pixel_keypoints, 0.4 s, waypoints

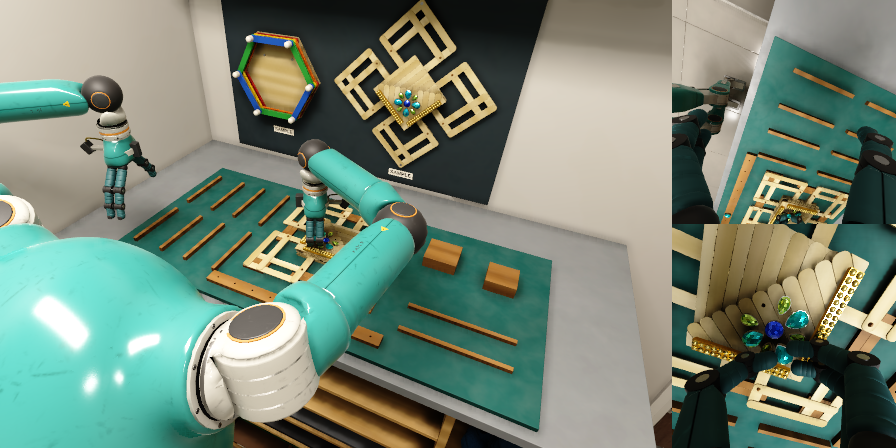R -50 38 1035, -2 79 61, -1 61 -79, 10, tips 0 -15 130, 12 10 130, -12 14 131. L -466 -71 954, -2 79 61, 10 -61 79, 126, tips 0 88 138, 12 -86 139, -12 -87 139. Base. Camera 1507, 2 -80 -60

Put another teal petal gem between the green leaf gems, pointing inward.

R479464502480518498479527506t500502499i500500500m500498499 L285384500t500500500i500501500m500500500 B500500500
